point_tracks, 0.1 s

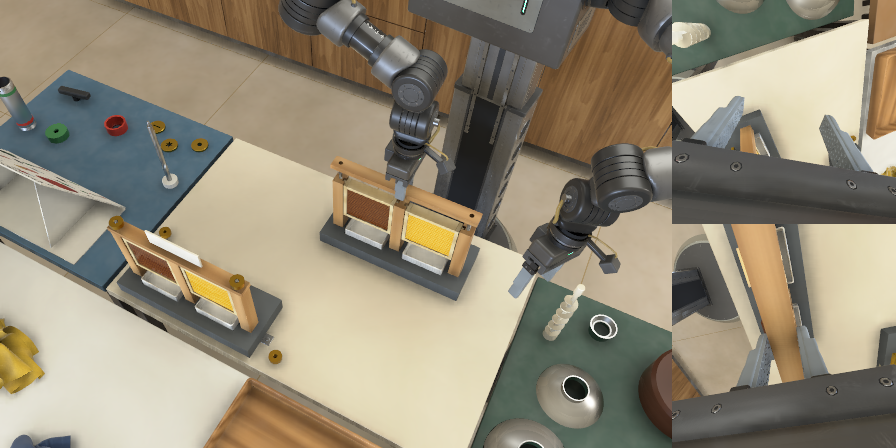R 142 -76 1227, 1 58 82, -47 72 -51, 29. L 366 108 1096, -22 69 69, -81 28 -52, 86. Base. Camera 1210, -1 -58 -82
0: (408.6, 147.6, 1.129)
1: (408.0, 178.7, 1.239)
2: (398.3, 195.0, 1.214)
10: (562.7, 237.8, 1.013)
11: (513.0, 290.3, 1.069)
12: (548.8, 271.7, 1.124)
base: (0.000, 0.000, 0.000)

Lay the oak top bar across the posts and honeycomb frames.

0: (408.5, 150.0, 1.132)
1: (405.1, 185.4, 1.236)
2: (401.0, 192.2, 1.225)
10: (562.6, 237.9, 1.013)
11: (512.9, 290.4, 1.069)
12: (548.7, 271.8, 1.124)
